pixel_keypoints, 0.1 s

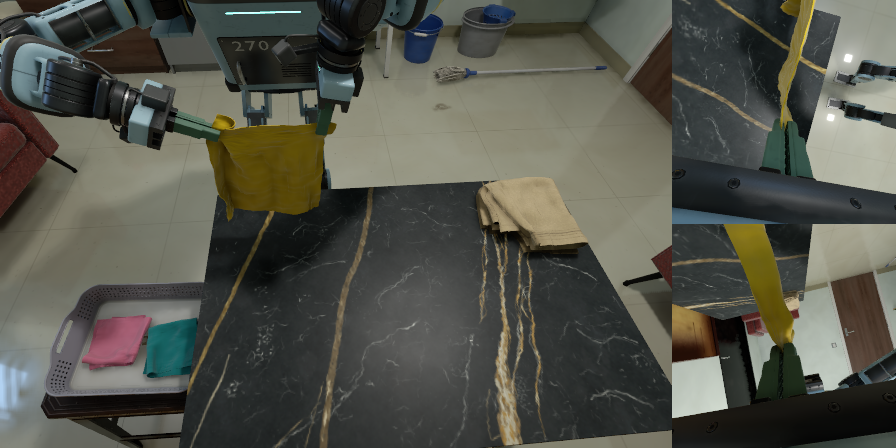R -220 -163 626, 88 21 42, -8 -81 58, 2. L -25 -175 630, -22 58 78, -8 -81 58, 2. Base. Camera 1471, 1 -58 -81

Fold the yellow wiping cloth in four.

R300338513374373508374363503 L501264508486349509487364504
